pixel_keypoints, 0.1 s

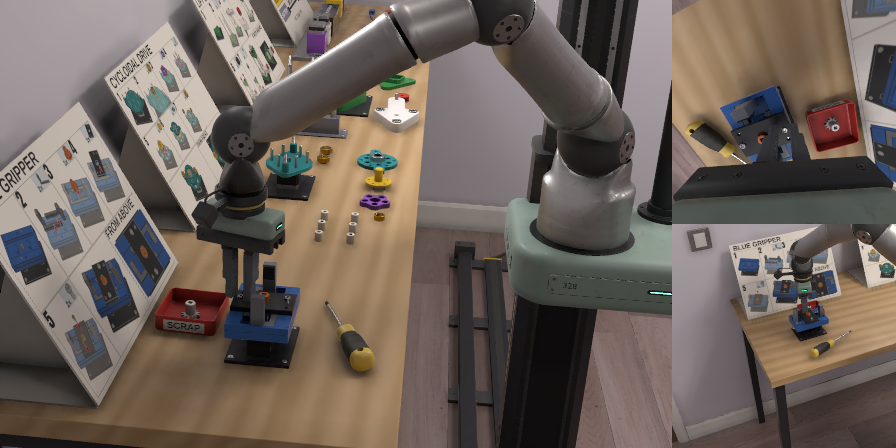R -132 90 1465, -4 91 41, -93 -19 33, 16. Camera 765, 4 -91 -40

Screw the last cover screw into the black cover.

R405469498417589503392589493
